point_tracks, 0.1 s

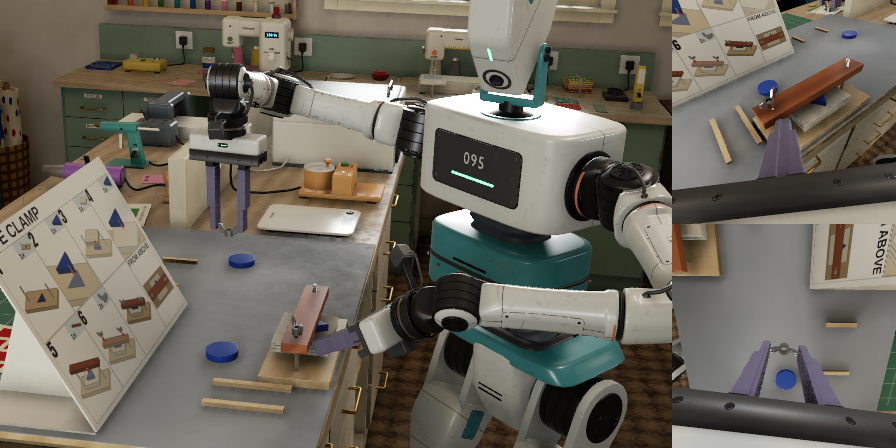R -194 -2 1678, -3 94 34, -96 -12 25, 40. L -18 181 1380, -69 31 66, 61 -25 75, 0. Base. Camera 732, 3 -94 -34
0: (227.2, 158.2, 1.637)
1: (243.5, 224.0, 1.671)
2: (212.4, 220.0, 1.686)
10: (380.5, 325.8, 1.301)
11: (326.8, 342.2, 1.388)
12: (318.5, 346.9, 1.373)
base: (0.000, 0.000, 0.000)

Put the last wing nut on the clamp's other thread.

0: (247.1, 160.8, 1.597)
1: (261.8, 227.0, 1.636)
2: (233.3, 225.8, 1.638)
10: (380.5, 325.8, 1.301)
11: (326.8, 342.3, 1.388)
12: (318.5, 346.9, 1.373)
